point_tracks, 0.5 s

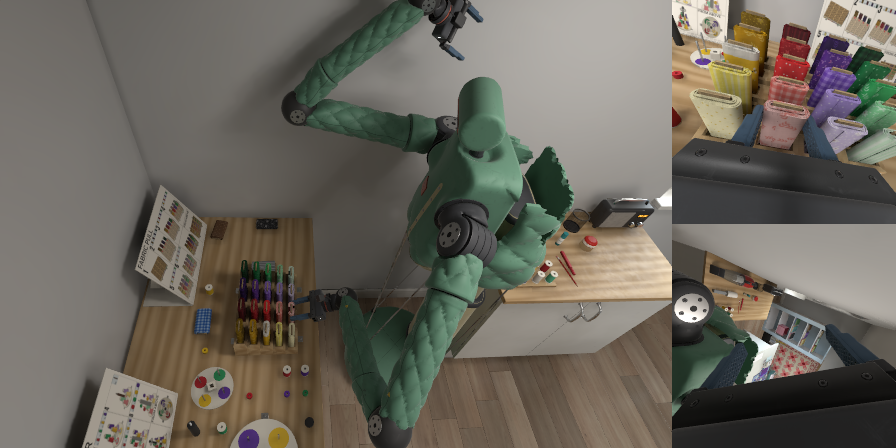R 407 -568 1196, 78 27 57, 42 -89 -16, 110. L -162 329 1489, -96 24 16, -8 -77 64, 55. Base. Camera 1462, 10 -64 -76
0: (443.8, 14.9, 1.128)
1: (458.2, 57.7, 1.206)
2: (478.3, 16.5, 1.186)
10: (322.5, 303.0, 1.470)
11: (292.3, 300.6, 1.513)
12: (292.5, 318.5, 1.465)
base: (0.000, 0.000, 0.000)

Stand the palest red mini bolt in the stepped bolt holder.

0: (443.8, 14.9, 1.128)
1: (458.2, 57.7, 1.206)
2: (478.4, 16.5, 1.186)
10: (322.2, 304.0, 1.475)
11: (292.1, 299.9, 1.523)
12: (292.4, 321.2, 1.466)
